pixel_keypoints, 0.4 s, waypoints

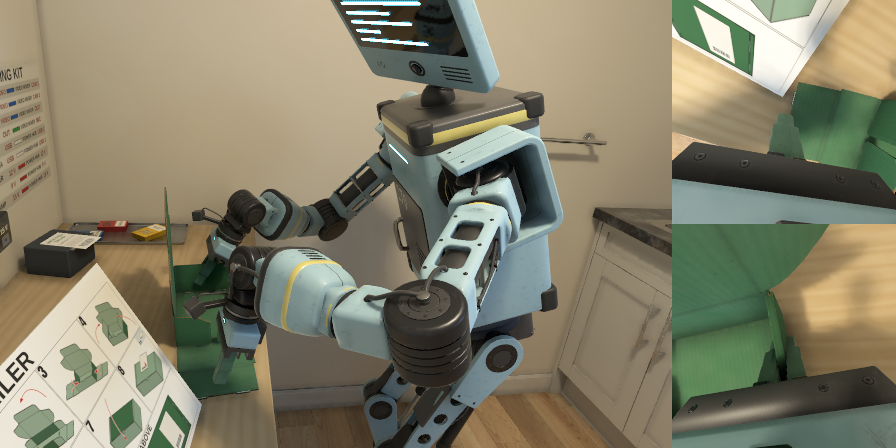R -332 131 1145, -58 81 13, -31 -37 88, 8. L -196 257 803, -34 90 26, -33 -37 87, 0. Base. Camera 599, 9 -93 -36

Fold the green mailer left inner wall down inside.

R389527506364588511363582505 L403664506383747507384758507 B500500500
